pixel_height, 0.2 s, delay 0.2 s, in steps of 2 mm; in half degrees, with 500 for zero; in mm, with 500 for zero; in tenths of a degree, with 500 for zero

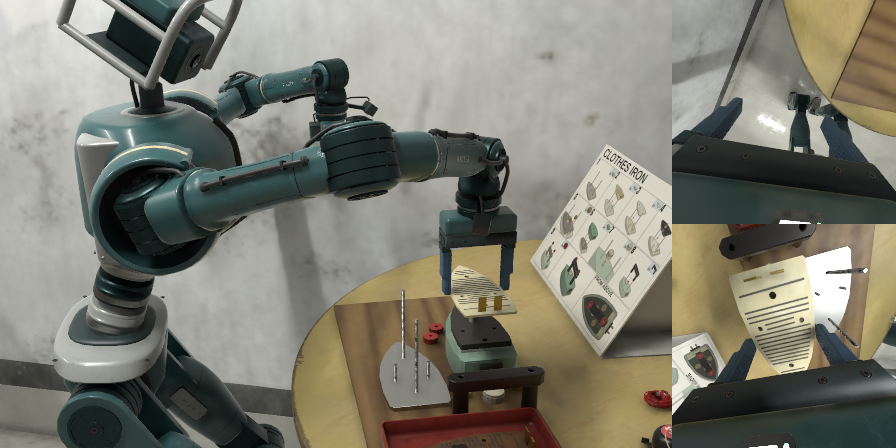R 203 519 1109, 0 100 0, -99 0 -11, 84. L -22 459 1538, 0 100 1, 10 1 -99, 110. Base. Camera 1467, -1 35 94, 100 4 0

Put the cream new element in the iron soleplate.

R431286475499500500490 L332174504 B500500500
